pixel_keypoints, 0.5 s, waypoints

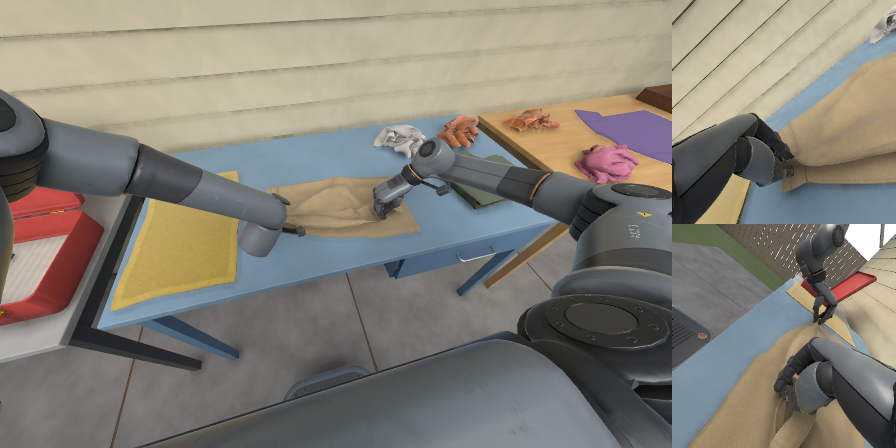R 149 -28 702, -2 63 78, -98 13 -13, 0, tips 11 48 119, 24 47 120, 6 45 64, -14 43 57. L -190 -18 695, -9 29 95, 24 94 -26, 0, tips 17 -41 124, 24 -57 126, 6 -58 126, -13 -49 121. Base. Head -14 52. Camera 1391, 0 -62 -78

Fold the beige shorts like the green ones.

R556431473t509517493i499484492r500499501 L430468500439492502438487498t504470485i498521491m500512494r500500500 B500500500
